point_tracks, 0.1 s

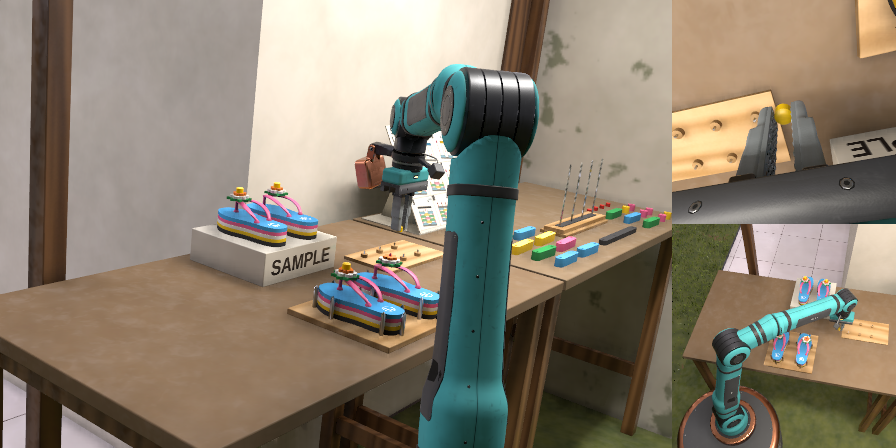R 134 0 1706, -11 96 25, -61 13 -78, 14. Camera 526, 11 -96 -25
0: (405.9, 167.3, 1.676)
1: (402.8, 221.9, 1.719)
2: (394.0, 224.0, 1.693)

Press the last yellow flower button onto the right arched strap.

0: (403.8, 167.4, 1.612)
1: (398.7, 224.7, 1.649)
2: (393.3, 226.0, 1.633)
